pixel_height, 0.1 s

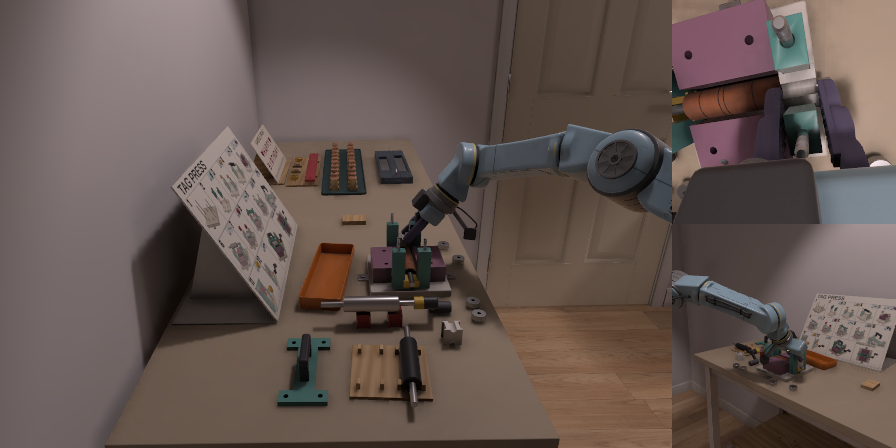R 142 457 952, -62 78 0, 1 1 100, 24. Base. Camera 529, -1 41 91, 100 3 0

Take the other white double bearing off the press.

R408230084500500500476 B500500500
